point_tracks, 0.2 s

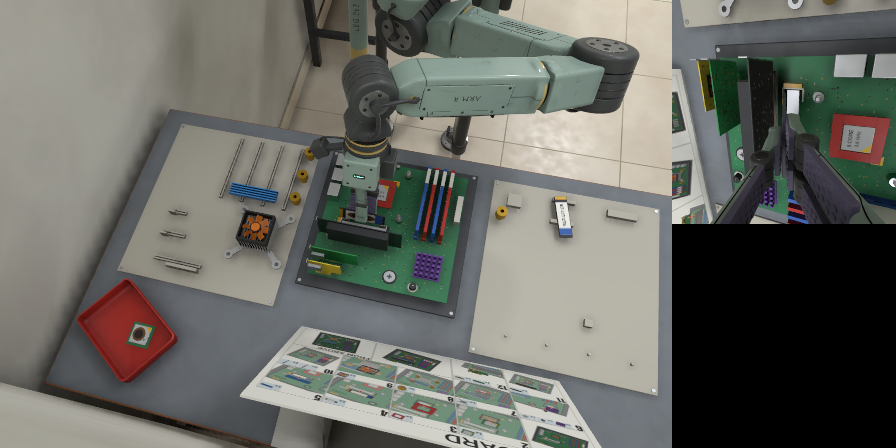R 44 -22 915, 0 65 76, 25 -73 63, 2. Base. Camera 1681, -7 -42 -90
0: (364.4, 157.3, 0.824)
1: (359.8, 214.9, 0.908)
2: (362.7, 205.7, 0.922)
base: (0.000, 0.000, 0.000)

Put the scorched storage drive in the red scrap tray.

0: (359.2, 142.1, 0.792)
1: (354.0, 202.2, 0.878)
2: (357.2, 193.6, 0.890)
